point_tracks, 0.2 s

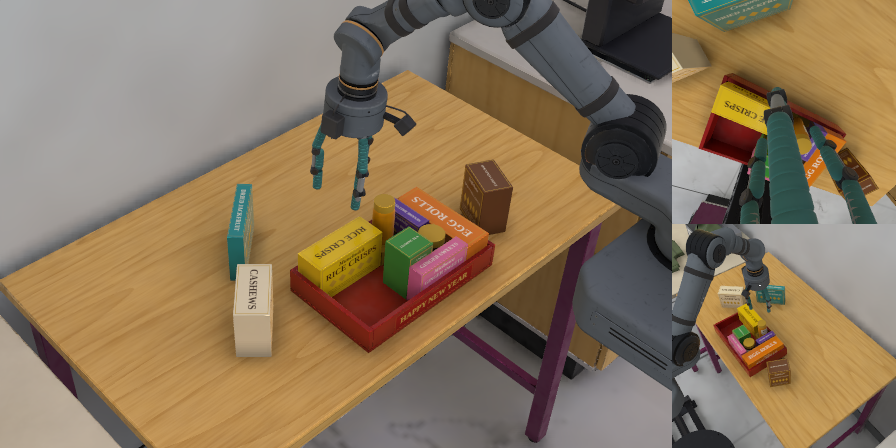R 15 -66 1667, -10 75 66, -40 -64 66, 78. Base. Camera 1216, 2 -75 -66
0: (350.8, 128.9, 1.588)
1: (355.1, 202.7, 1.634)
2: (332.2, 168.1, 1.699)
base: (0.000, 0.000, 0.000)

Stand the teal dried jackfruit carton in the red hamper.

0: (330.2, 132.7, 1.585)
1: (337.7, 204.7, 1.638)
2: (303.4, 172.3, 1.690)
